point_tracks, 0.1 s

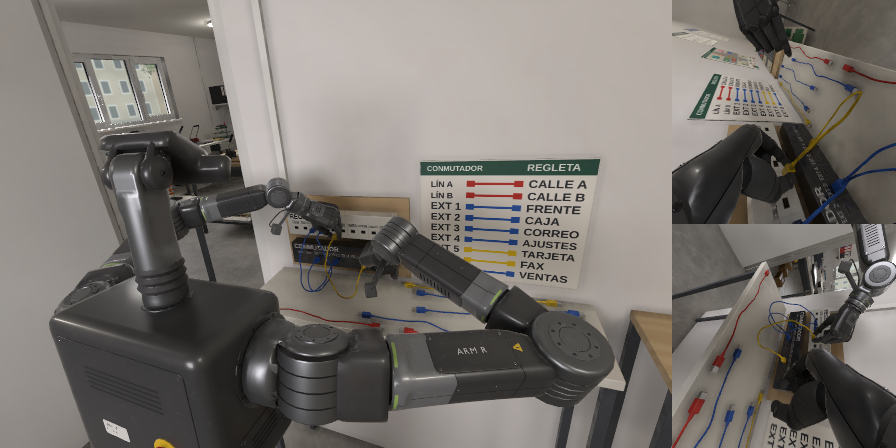R 128 122 846, 51 50 70, -73 -18 66, 9, tips 15 30 124, 16 64 125, 6 43 74, -10 40 66, -22 39 60. L -5 33 1046, 32 52 79, -91 -6 41, 2, tips 16 -35 124, 16 -59 126, 7 -45 63, -10 -43 56, -22 -42 51. Base. Camera 1456, -10 -93 -36
0: (365.1, 250.9, 0.762)
1: (391.9, 274.1, 0.836)
2: (382.1, 270.9, 0.856)
3: (0.015, 0.030, 0.124)
4: (0.016, 0.064, 0.125)
5: (0.006, 0.043, 0.074)
6: (-0.010, 0.040, 0.066)
7: (-0.022, 0.039, 0.060)
10: (319.4, 212.7, 0.950)
11: (330.2, 233.6, 1.050)
12: (336.7, 234.1, 1.041)
13: (0.016, -0.035, 0.124)
14: (0.016, -0.059, 0.126)
15: (0.007, -0.045, 0.063)
16: (-0.010, -0.043, 0.056)
17: (-0.022, -0.042, 0.051)
base: (0.000, 0.000, 0.000)

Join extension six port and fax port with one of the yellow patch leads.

0: (365.0, 250.9, 0.762)
1: (391.7, 274.0, 0.836)
2: (382.0, 270.8, 0.855)
3: (0.016, 0.030, 0.124)
4: (0.016, 0.063, 0.125)
6: (-0.010, 0.040, 0.065)
10: (320.2, 212.3, 0.954)
11: (331.2, 233.2, 1.053)
12: (337.1, 233.7, 1.045)
13: (0.017, -0.043, 0.122)
14: (0.017, -0.050, 0.123)
